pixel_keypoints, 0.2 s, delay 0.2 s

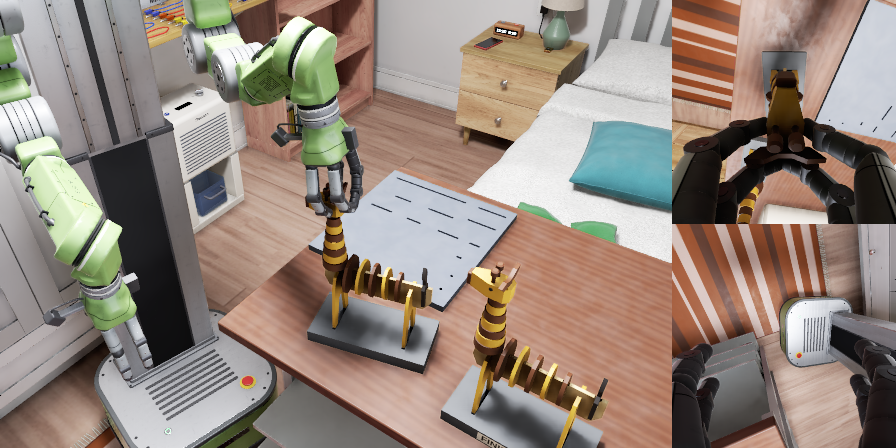R -373 190 1008, -12 66 74, -62 -64 47, 126, tips 18 -74 147, 18 74 147, -18 74 147, -18 -74 147. L 10 -32 952, 21 81 54, 39 -58 71, 23, tips 18 20 146, 18 -19 146, -18 -6 143, -18 4 142. Base. Camera 855, -3 -79 -62

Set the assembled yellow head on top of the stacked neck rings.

R270605500302712500264620500t500500500i500500500m500500500r500500501 L489375503508466498501480509t500476489i500534483m500524485r500476485 B500500500
